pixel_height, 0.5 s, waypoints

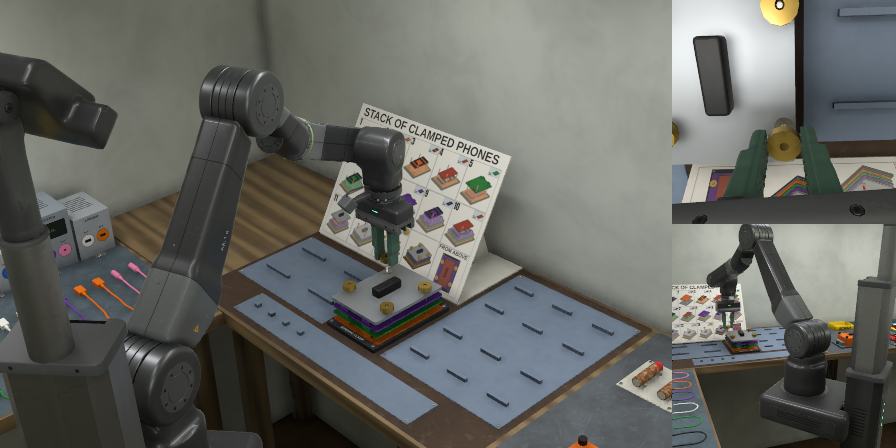R 33 945 1613, 0 100 0, -69 0 73, 25. Camera 1038, -3 47 88, 100 7 0

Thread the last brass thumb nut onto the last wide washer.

R385256089500492500491
